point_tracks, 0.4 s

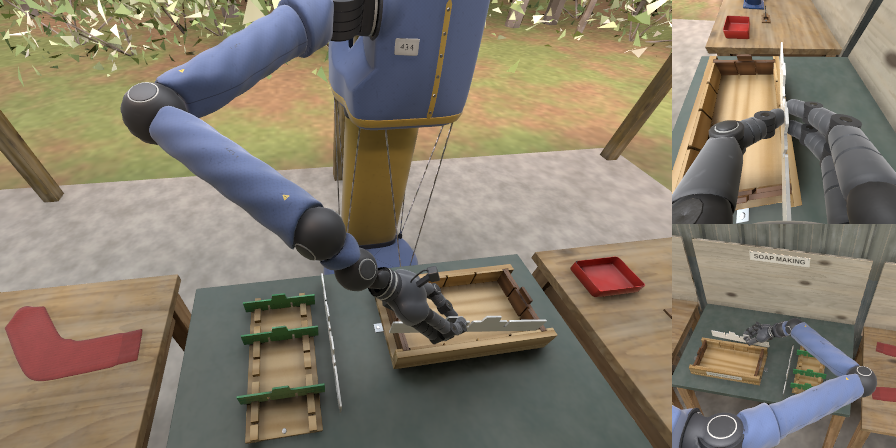R 243 199 671, 79 45 41, -1 68 -73, 0, tips 0 -9 176, 15 12 177, -15 12 177. Base. Camera 1605, 2 -70 -71
0: (410.9, 297.1, 0.622)
1: (449.0, 313.2, 0.678)
2: (451.4, 321.7, 0.664)
3: (0.000, -0.009, 0.176)
4: (0.015, 0.012, 0.177)
5: (-0.015, 0.012, 0.177)
base: (0.000, 0.000, 0.000)

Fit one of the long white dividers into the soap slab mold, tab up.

0: (422.1, 281.6, 0.667)
1: (455.0, 294.0, 0.731)
2: (458.3, 301.5, 0.716)
3: (0.000, 0.007, 0.167)
4: (0.015, -0.001, 0.172)
5: (-0.015, -0.001, 0.172)
